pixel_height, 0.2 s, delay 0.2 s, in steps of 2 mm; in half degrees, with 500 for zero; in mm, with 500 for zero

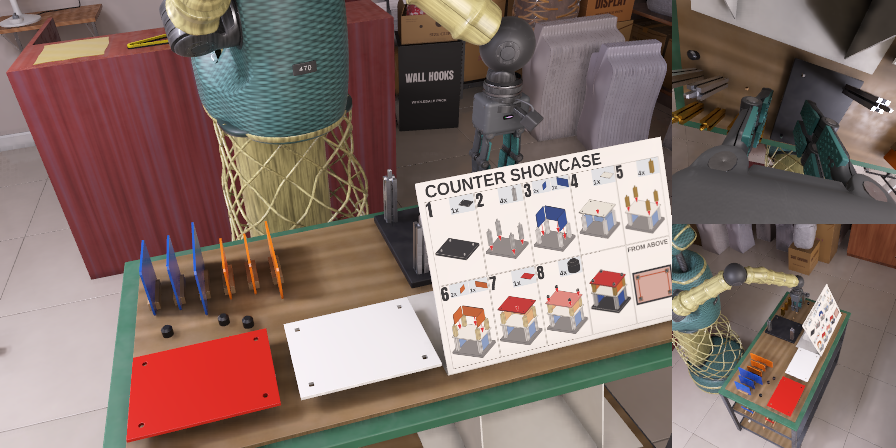R 252 523 916, -1 100 1, -97 -1 -24, 40. Camera 1491, -4 56 83, 100 8 0

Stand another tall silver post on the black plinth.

R535158480499500499500
